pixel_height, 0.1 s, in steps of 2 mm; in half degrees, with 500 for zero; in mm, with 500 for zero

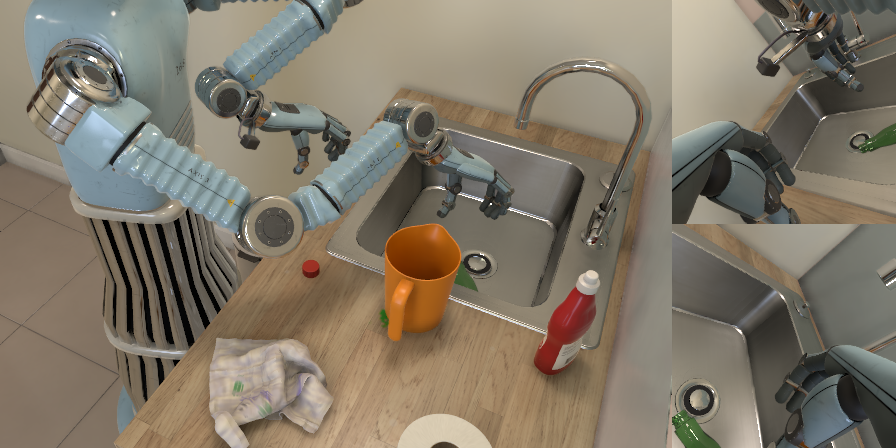R 250 752 836, -11 97 -23, 94 18 30, 78, tips 16 42 127, 25 137 127, 6 136 127, -12 137 123, -28 140 106. L -32 696 905, 0 100 0, -90 0 -44, 57, tips 16 -53 128, 25 -126 127, 7 -126 127, -12 -127 122, -28 -129 106. Camera 1730, 1 69 73, 100 -1 0

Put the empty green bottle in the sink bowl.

done
